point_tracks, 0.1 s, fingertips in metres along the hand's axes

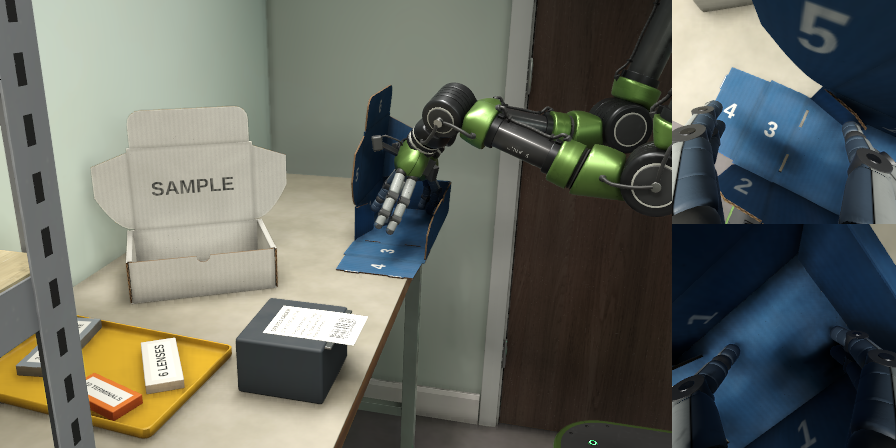R 149 -25 1441, -16 82 55, 78 -24 58, 100, tips 0 -59 146, 12 58 147, -12 60 146. L 85 -19 1279, -47 86 20, -6 -25 97, 126, tips 0 75 145, 12 -74 147, -12 -74 147. Base. Camera 1279, 0 -94 -33
0: (418.9, 161.5, 1.375)
1: (384.8, 217.8, 1.406)
2: (425.9, 204.8, 1.476)
3 thumb: (0.000, -0.059, 0.146)
4 index: (0.012, 0.058, 0.147)
5 middle: (-0.012, 0.060, 0.146)
10: (411.9, 156.2, 1.256)
11: (375.9, 204.0, 1.350)
12: (385.4, 222.7, 1.209)
13 thumb: (0.000, 0.075, 0.145)
14 index: (0.012, -0.074, 0.147)
15 middle: (-0.012, -0.074, 0.147)
base: (0.000, 0.000, 0.000)

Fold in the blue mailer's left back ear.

0: (419.3, 166.1, 1.380)
1: (385.7, 222.0, 1.411)
2: (426.0, 209.0, 1.480)
5 middle: (-0.012, 0.053, 0.148)
10: (424.6, 130.8, 1.223)
11: (393.8, 187.4, 1.314)
12: (406.9, 199.9, 1.171)
13 thumb: (0.000, 0.075, 0.146)
